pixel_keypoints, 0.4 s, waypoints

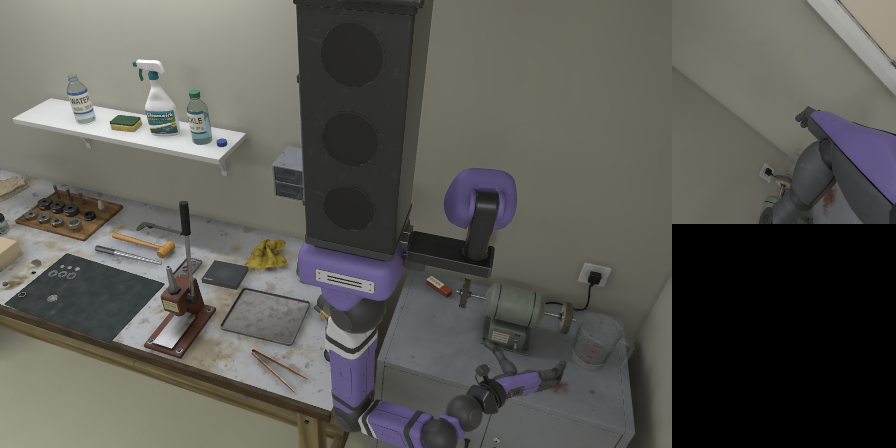R 449 299 1226, 32 -58 75, 95 20 -25, 93, tips 15 -37 105, 21 130 99, 4 132 103, -12 132 99, -32 124 76. Base. Camera 1347, 0 -79 -61

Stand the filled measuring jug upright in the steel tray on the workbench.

R684748499t500500500i500500500m500500500r500500501l500500500 B611497500
